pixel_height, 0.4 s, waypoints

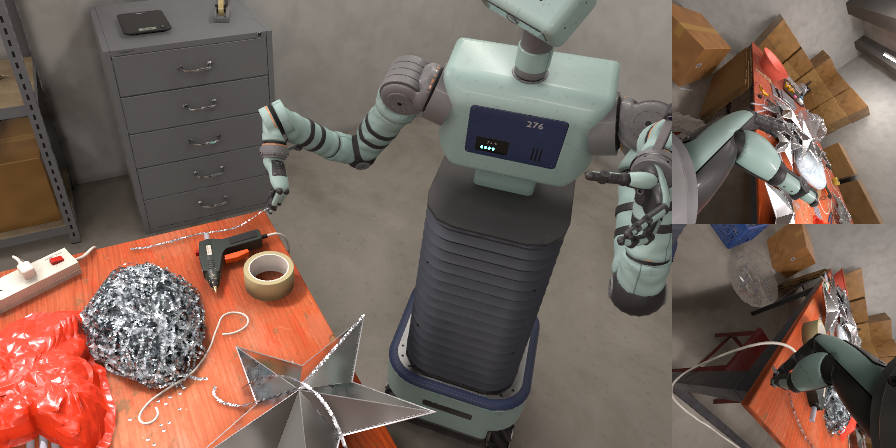R -132 797 1063, -34 94 -11, 37 3 -93, 0, tips 12 35 105, 14 44 106, 5 37 58. L 375 446 616, -96 -4 -28, -26 -32 91, 81, tips 13 10 103, 18 -89 104, 3 -89 105. Camera 825, 1 62 78, 100 -2 0

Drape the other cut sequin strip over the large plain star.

R251192094494513503500t501506498i500494498m500500501 L609204380
